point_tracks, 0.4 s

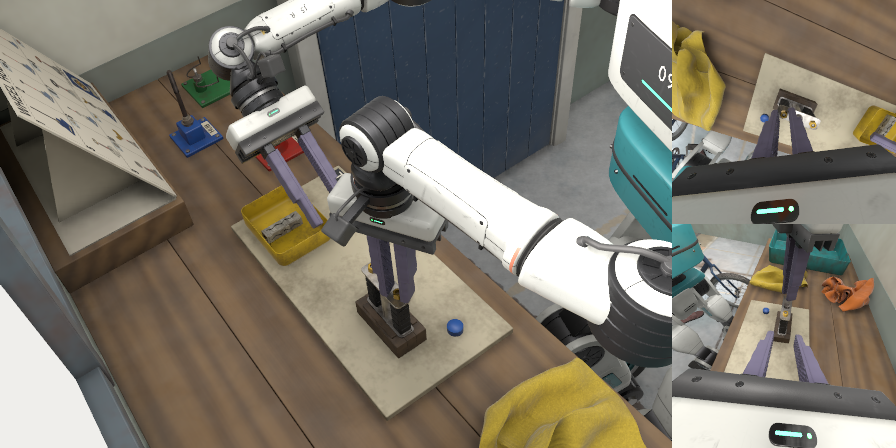R -11 -19 1004, 53 85 -3, -81 50 -30, 36. L 78 81 924, 14 67 73, -88 -26 40, 17. Camera 876, -14 -67 -73
0: (281.7, 136.2, 1.008)
1: (343.5, 199.4, 1.013)
2: (310.5, 219.2, 0.996)
10: (387.9, 223.8, 0.836)
11: (382.8, 281.9, 0.931)
12: (409.3, 290.5, 0.916)

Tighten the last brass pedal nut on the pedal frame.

0: (281.6, 136.2, 1.008)
1: (343.5, 199.4, 1.013)
2: (310.4, 219.2, 0.996)
10: (388.2, 225.4, 0.838)
11: (381.8, 289.8, 0.927)
12: (410.4, 285.2, 0.925)
